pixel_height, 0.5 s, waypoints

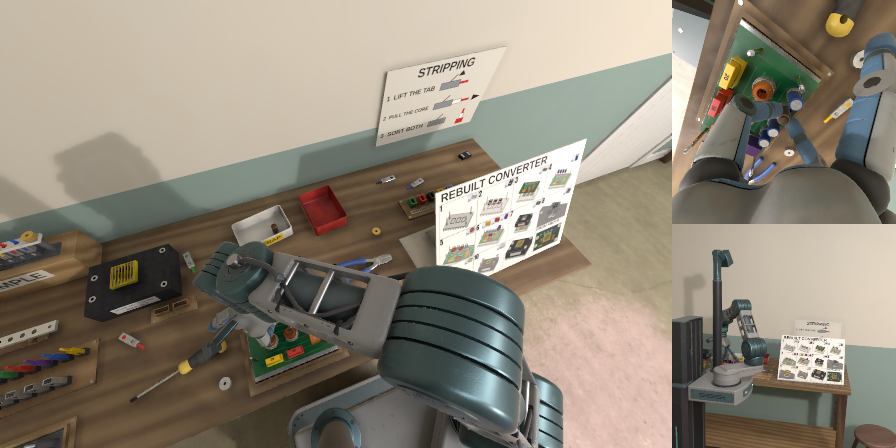R -148 616 138, 0 100 0, -17 0 99, 13, tips 0 -16 156, 117 0 143, 0 16 156, -119 0 143. Base. Head 70 58. Camera 693, 0 85 53, 100 0 0

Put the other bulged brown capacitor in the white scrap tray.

R268317079500507500487t500508496i500500500m500486493r500500500 B500500500 E500500
